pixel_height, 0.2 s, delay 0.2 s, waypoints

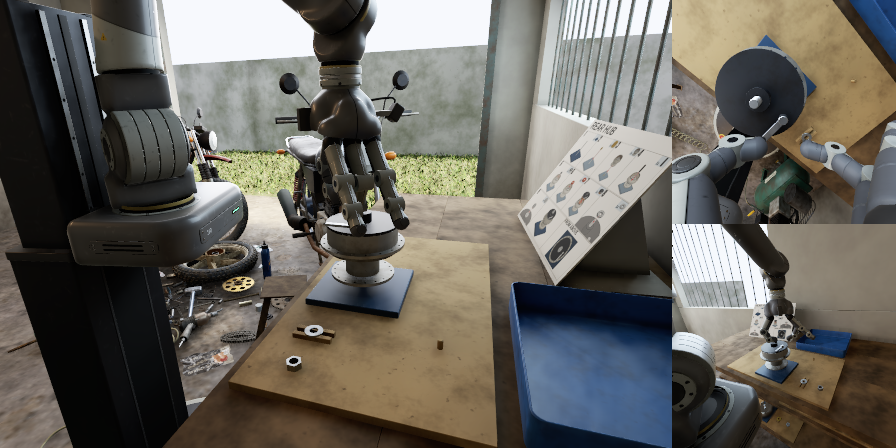R 7 176 584, 0 100 0, 36 0 -93, 37, tips 0 -31 158, 30 123 159, 0 29 160, -30 123 159. Camera 361, -1 33 94, 100 3 0

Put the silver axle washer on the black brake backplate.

R331218175500565500501t500499500i500503497m500500500r500502498
